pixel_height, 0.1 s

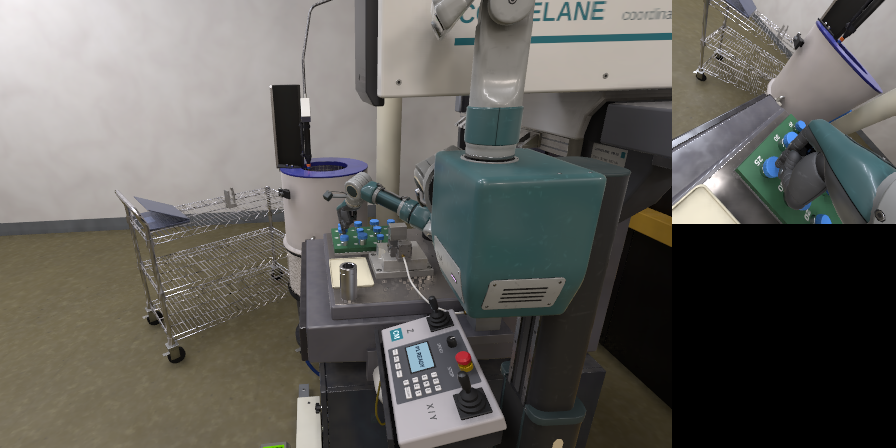R 16 531 1307, 0 100 0, -33 0 94, 0, tips 21 44 80, 17 47 124, 6 43 74, -10 40 66, -22 39 60. Base. Camera 610, -1 36 93, 100 3 0

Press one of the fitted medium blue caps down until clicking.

R343226090500500500500t501501500i500502501m500500500r500500500l500500500
